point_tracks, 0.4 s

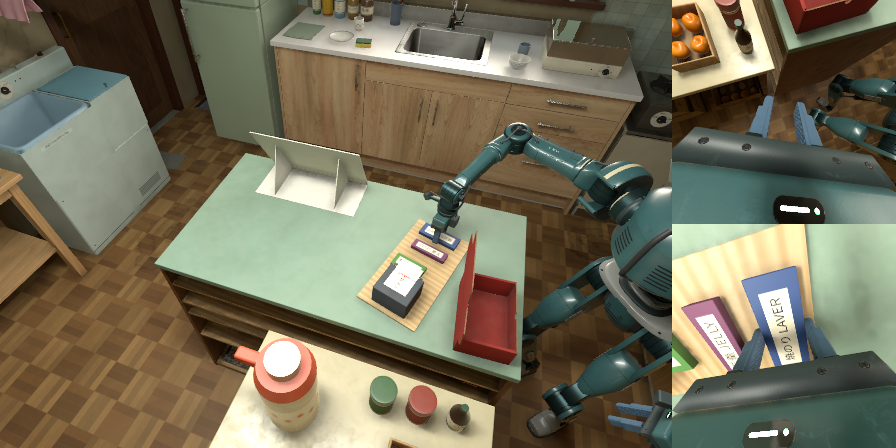R 373 40 1401, 0 68 73, 60 -59 54, 55. L 624 419 857, -36 24 90, 76 -49 44, 30. Base. Camera 1945, -1 -67 -74
0: (445.6, 210.5, 1.313)
1: (434.0, 240.4, 1.381)
2: (443.4, 227.8, 1.422)
10: (682.7, 426.2, 0.749)
11: (624.0, 406.0, 0.868)
12: (614.0, 422.0, 0.846)
base: (0.000, 0.000, 0.000)

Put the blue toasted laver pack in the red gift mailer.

0: (446.9, 208.2, 1.305)
1: (435.4, 237.9, 1.374)
2: (444.2, 226.2, 1.412)
10: (682.8, 426.2, 0.749)
11: (624.0, 406.1, 0.868)
12: (614.0, 422.0, 0.846)
